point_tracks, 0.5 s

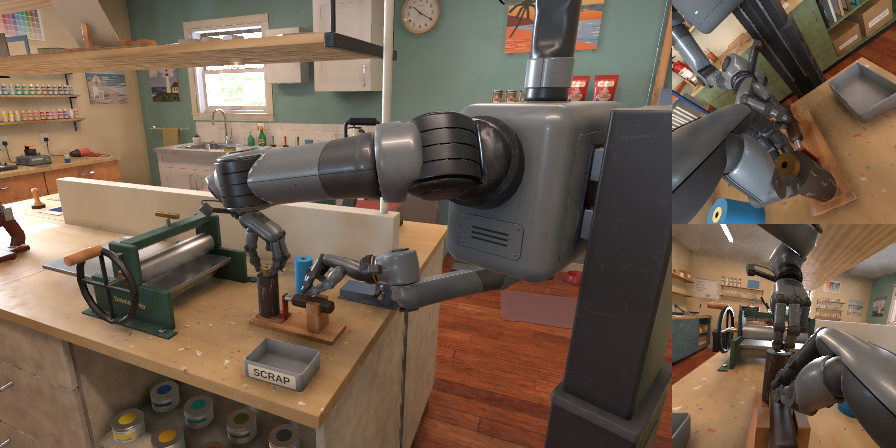R -63 151 960, -72 69 7, -59 -66 46, 0, tips 16 41 124, 24 50 125, 6 51 125, -13 41 62. L -164 102 994, 1 96 29, -95 -8 31, 24, tips 16 -25 123, 25 -66 125, 6 -66 124, -13 -40 62. Base. Camera 529, -1 -96 -29
0: (345.1, 252.8, 0.951)
1: (309.9, 292.0, 0.956)
2: (305.0, 285.6, 0.965)
3: (0.016, 0.041, 0.124)
4: (0.024, 0.050, 0.125)
5: (0.006, 0.051, 0.125)
6: (-0.013, 0.041, 0.062)
10: (262.6, 217.5, 0.959)
11: (257.4, 265.1, 1.001)
12: (274.1, 267.2, 0.988)
13: (0.016, -0.025, 0.123)
14: (0.025, -0.066, 0.125)
15: (0.006, -0.066, 0.124)
16: (-0.013, -0.040, 0.062)
base: (0.000, 0.000, 0.000)

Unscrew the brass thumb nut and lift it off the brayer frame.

0: (344.1, 256.3, 0.955)
1: (309.6, 295.9, 0.960)
2: (304.7, 289.6, 0.969)
3: (0.018, 0.047, 0.122)
4: (0.024, 0.046, 0.124)
5: (0.006, 0.046, 0.123)
10: (262.5, 218.6, 0.960)
11: (260.5, 268.9, 0.985)
12: (270.7, 265.6, 1.003)
13: (0.020, -0.044, 0.118)
14: (0.024, -0.056, 0.122)
15: (0.006, -0.060, 0.122)
16: (-0.013, -0.041, 0.058)
